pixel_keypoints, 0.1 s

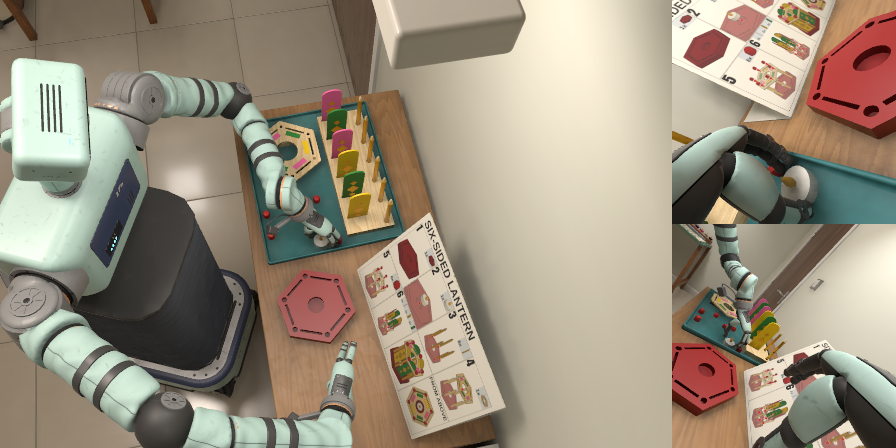R 11 295 1222, 3 7 100, 29 -96 6, 81, tips 13 -10 103, 18 89 104, 3 90 105. L -39 37 1512, -1 39 92, -95 -29 11, 40, tips 13 -13 104, 20 -66 105, 5 -66 105. Base. Camera 1439, 2 -39 -92

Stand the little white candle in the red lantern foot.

R503730500t500500500i500500500 L483494504474517504493527504t500496500i500505500m500505500 B500500500
